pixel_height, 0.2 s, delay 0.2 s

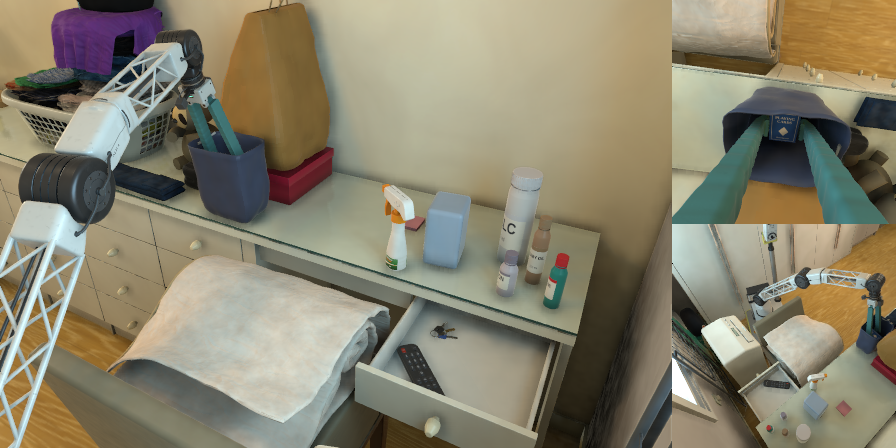R -332 660 1479, 17 94 30, -88 0 48, 71. Camera 957, 0 51 86, 100 0 0

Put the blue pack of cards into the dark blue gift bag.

R230169287499500501495
